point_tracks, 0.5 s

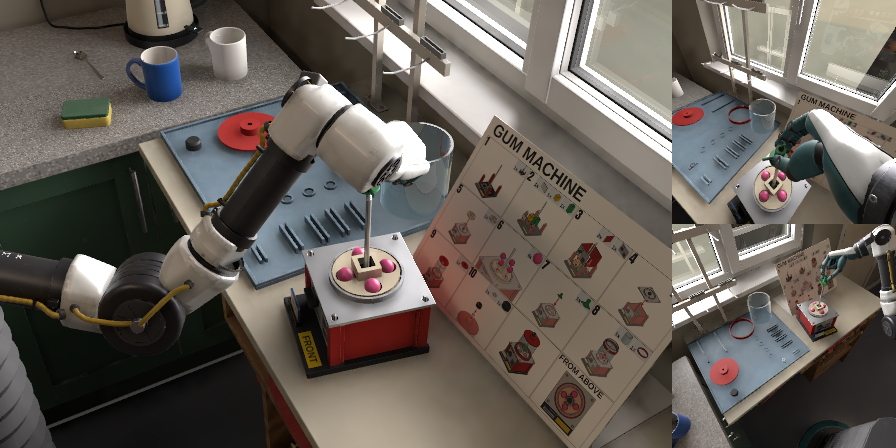R 44 -69 1078, -27 38 89, 74 -51 44, 9, tips 16 35 124, 24 59 125, 6 58 125, -10 43 56, -22 42 51. Base. Camera 969, 0 -75 -66
0: (398.8, 127.1, 0.972)
1: (360.4, 176.1, 1.072)
2: (376.1, 165.6, 1.085)
3: (0.016, 0.035, 0.124)
4: (0.024, 0.059, 0.125)
5: (0.006, 0.058, 0.125)
6: (-0.010, 0.043, 0.056)
7: (-0.022, 0.042, 0.051)
base: (0.000, 0.000, 0.000)

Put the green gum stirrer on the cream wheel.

0: (398.4, 132.5, 0.977)
1: (362.5, 179.0, 1.079)
2: (373.3, 171.8, 1.088)
3: (0.018, 0.056, 0.115)
4: (0.021, 0.046, 0.120)
5: (0.005, 0.047, 0.120)
6: (-0.010, 0.042, 0.056)
7: (-0.021, 0.041, 0.051)
